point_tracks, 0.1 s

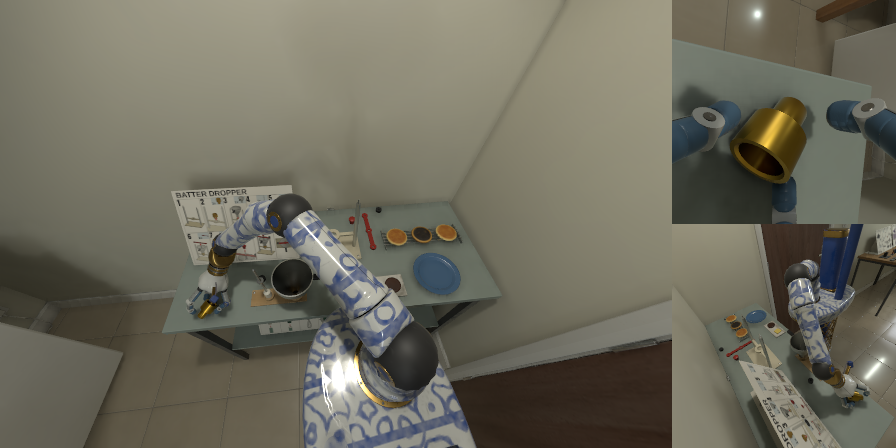R -440 277 760, -42 86 30, -91 -41 -8, 62, tips 0 -39 146, 34 19 146, -33 19 147. Base. Camera 805, 0 -63 -78
0: (214.1, 276.8, 0.724)
1: (216.6, 309.2, 0.763)
2: (193.6, 300.0, 0.757)
3: (0.000, -0.039, 0.146)
4: (0.034, 0.019, 0.146)
5: (-0.033, 0.019, 0.147)
base: (0.000, 0.000, 0.000)

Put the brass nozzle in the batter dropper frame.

0: (225.9, 273.3, 0.761)
1: (218.4, 308.3, 0.770)
2: (196.9, 296.3, 0.762)
